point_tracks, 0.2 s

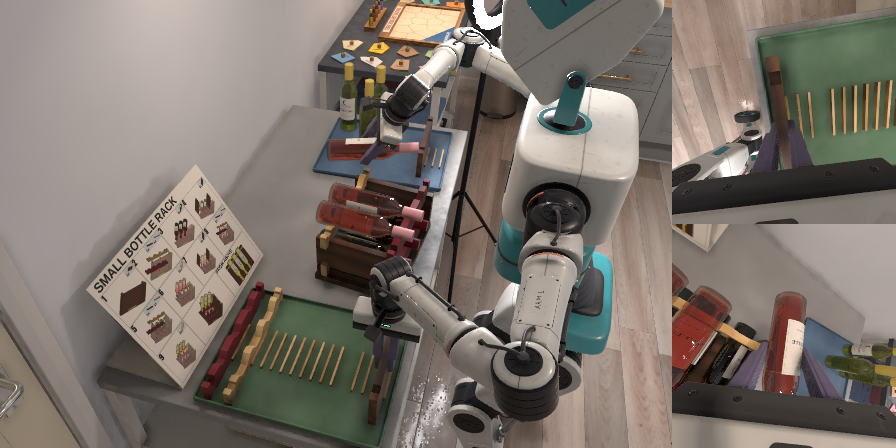R 78 -194 1484, -36 38 85, 4 -90 43, 57. L 101 286 1171, 1 75 67, -96 -18 22, 15. Base. Camera 1060, -1 -75 -67
0: (384.5, 124.2, 1.381)
1: (364.4, 161.3, 1.467)
2: (365.0, 136.3, 1.500)
10: (386.9, 325.0, 1.091)
11: (375.6, 359.5, 1.175)
12: (392.3, 363.5, 1.167)
base: (0.000, 0.000, 0.000)

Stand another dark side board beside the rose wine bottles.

0: (394.4, 128.2, 1.356)
1: (369.8, 165.7, 1.433)
2: (374.4, 146.3, 1.470)
10: (387.2, 322.4, 1.086)
11: (379.3, 358.0, 1.168)
12: (388.9, 360.3, 1.164)
